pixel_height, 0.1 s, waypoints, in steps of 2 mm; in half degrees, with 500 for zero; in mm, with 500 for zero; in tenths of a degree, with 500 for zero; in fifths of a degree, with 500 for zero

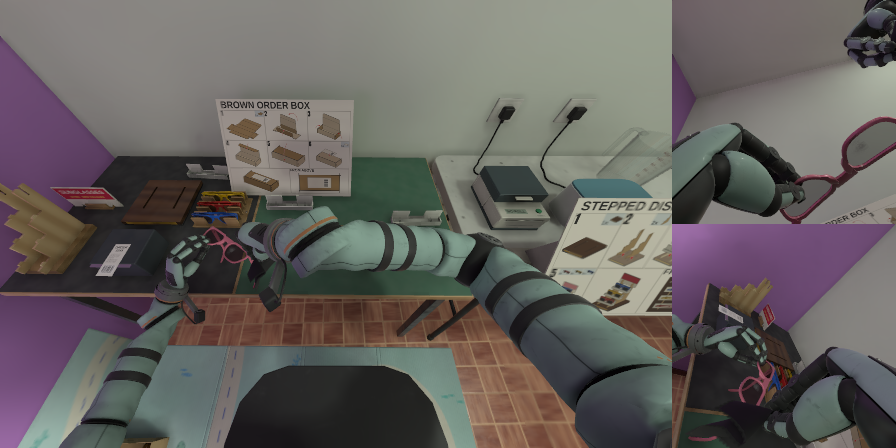R -152 388 213, -25 96 9, -78 -26 57, 0, tips 11 31 105, 18 40 105, 4 40 105. L -307 466 286, 56 -2 83, 11 99 -5, 0, tips 14 -34 104, 18 -44 106, 4 -45 105. Base. Head 0 45. Camera 1340, 0 81 59, 100 0 0

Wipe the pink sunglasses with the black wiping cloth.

R255254476500500500500t503512496i499492497m500497499 L204242437500500500501t505473486i498518491m500509495 B500500500 E501498
